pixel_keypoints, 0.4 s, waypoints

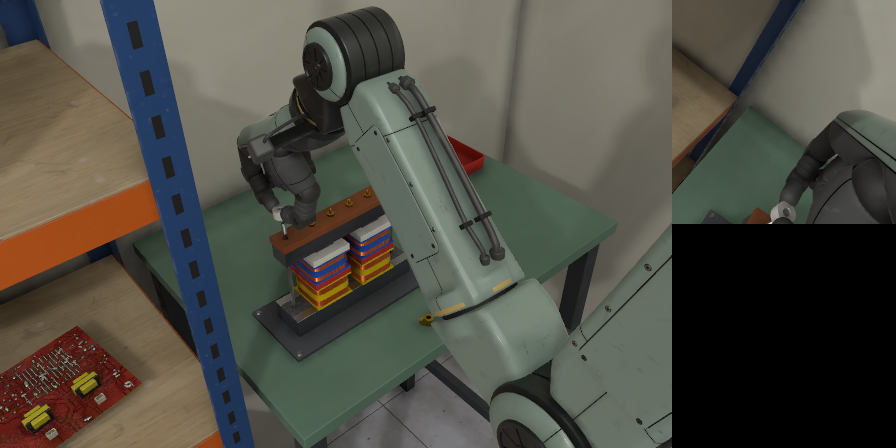R -62 -10 770, 6 79 61, -62 -45 64, 4, tips 22 39 128, 24 70 131, 8 54 76, -13 52 68. Base. Camera 1440, -6 -79 -61

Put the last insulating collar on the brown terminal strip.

R436356504453495506444484502t500505498i501494497m500499501r500500500 B500500500
